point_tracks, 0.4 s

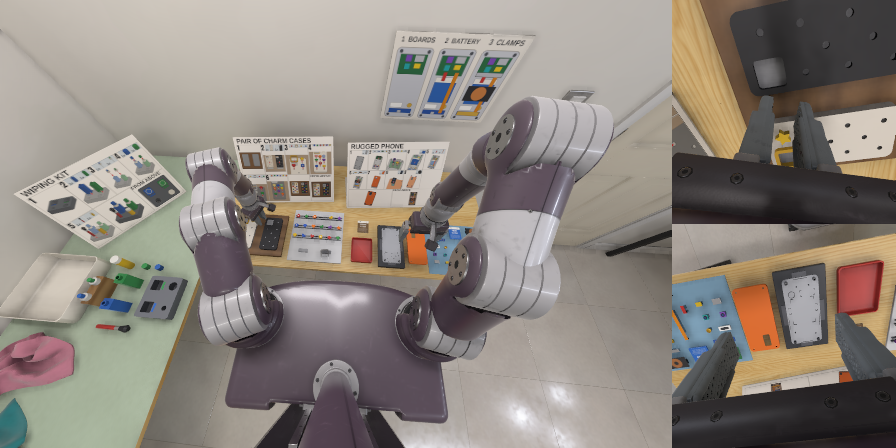R 264 45 727, 0 49 87, -100 -5 3, 94. L -329 -19 979, -1 47 88, -43 79 -43, 23. Base. Camera 1709, 0 -48 -88
0: (430.1, 218.2, 0.622)
1: (434.2, 237.7, 0.726)
2: (398.7, 235.9, 0.729)
10: (250.7, 203.4, 0.873)
11: (256.8, 222.4, 0.970)
12: (262.4, 214.8, 0.988)
base: (0.000, 0.000, 0.000)

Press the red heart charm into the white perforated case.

0: (430.2, 218.2, 0.622)
1: (434.2, 237.8, 0.726)
2: (398.8, 235.9, 0.729)
10: (261.8, 205.8, 0.864)
11: (265.8, 224.2, 0.961)
12: (273.4, 217.8, 0.977)
